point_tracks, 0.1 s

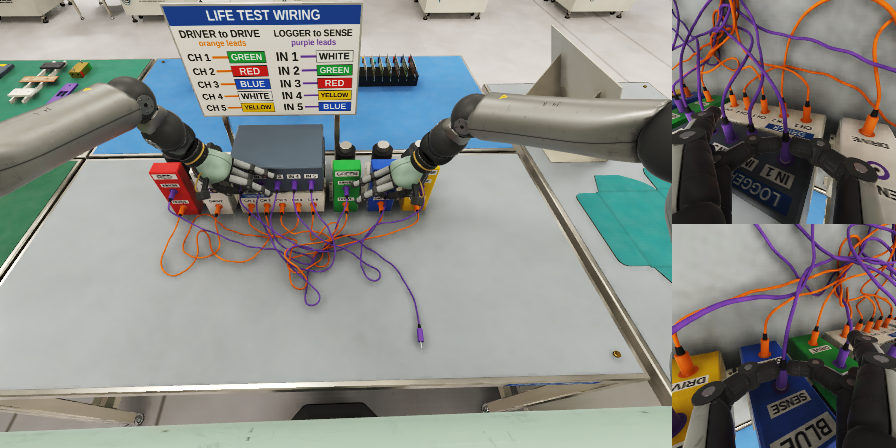R 126 -72 797, -44 44 78, -89 -12 -44, 5, tips 0 -14 129, 23 78 145, 0 9 131, -23 84 143. L -237 -83 774, 42 43 80, -91 17 38, 6, tips 0 14 129, 23 -77 145, 0 -9 130, -23 -88 141. Base. Head -2 53. Camera 695, 0 -60 -80
0: (411.9, 169.3, 0.703)
1: (386.7, 196.6, 0.802)
2: (378.7, 195.1, 0.791)
3: (0.000, -0.014, 0.129)
4: (0.023, 0.078, 0.145)
5: (0.000, 0.009, 0.131)
6: (-0.023, 0.084, 0.143)
10: (206.8, 163.0, 0.677)
11: (238.5, 191.5, 0.779)
12: (246.5, 189.3, 0.769)
13: (0.000, 0.014, 0.129)
14: (0.023, -0.077, 0.145)
15: (0.000, -0.009, 0.130)
16: (-0.023, -0.088, 0.141)
base: (0.000, 0.000, 0.000)
head: (-0.033, 0.927)

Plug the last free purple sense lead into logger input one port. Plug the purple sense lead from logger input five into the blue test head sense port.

0: (411.2, 165.4, 0.709)
1: (385.4, 192.4, 0.808)
2: (379.2, 191.2, 0.799)
3: (0.000, 0.002, 0.118)
5: (0.000, -0.014, 0.113)
6: (-0.023, 0.088, 0.140)
10: (208.0, 158.8, 0.683)
11: (240.1, 187.0, 0.783)
12: (246.3, 185.5, 0.775)
13: (0.000, -0.001, 0.118)
15: (0.000, 0.013, 0.115)
16: (-0.023, -0.088, 0.140)
